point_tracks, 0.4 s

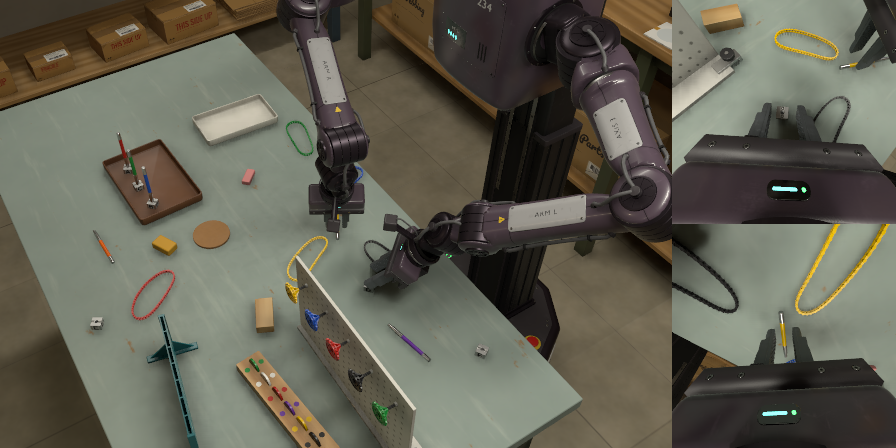R 1 -5 1588, 0 47 88, -100 2 -1, 23. L 76 100 1475, -61 39 69, 29 -70 65, 35. Base. Camera 1191, -1 -68 -73
0: (335.5, 192.1, 1.482)
1: (345.7, 220.4, 1.588)
2: (325.2, 220.8, 1.588)
10: (414.8, 251.2, 1.392)
11: (376.9, 263.1, 1.493)
12: (369.7, 284.0, 1.457)
base: (0.000, 0.000, 0.000)

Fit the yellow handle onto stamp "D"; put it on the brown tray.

0: (335.9, 199.2, 1.495)
1: (346.1, 226.9, 1.602)
2: (325.8, 227.2, 1.601)
10: (409.9, 259.7, 1.412)
11: (373.1, 270.6, 1.513)
12: (365.7, 291.4, 1.477)
